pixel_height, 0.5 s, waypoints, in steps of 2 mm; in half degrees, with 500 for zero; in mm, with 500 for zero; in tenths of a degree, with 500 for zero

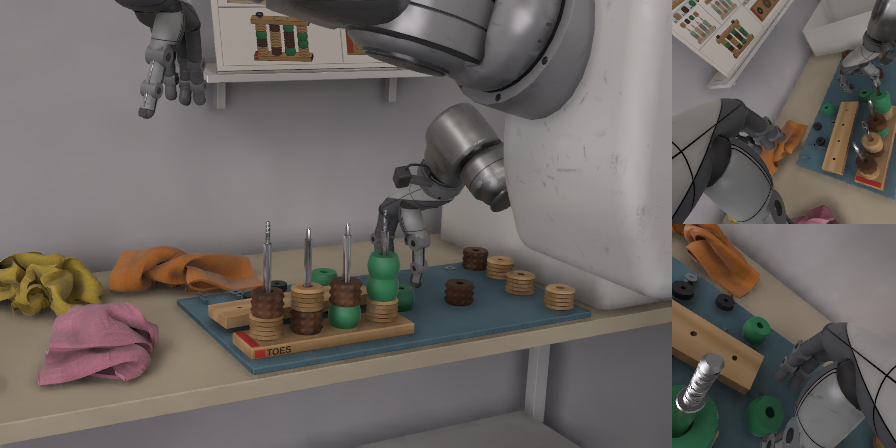R 104 423 1376, 0 100 0, -46 0 89, 55, tips 13 15 134, 26 86 136, 6 86 136, -11 43 71. L -178 158 1144, 0 100 0, -21 0 -98, 104, tips 9 10 133, 25 -112 135, 6 -113 135, -11 -113 131. Base. Camera 1288, 1 25 97, 100 -3 0

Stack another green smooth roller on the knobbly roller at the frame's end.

R398288419500500500478t502512500i500487500m500489500r500500500 L173099565 B500500500
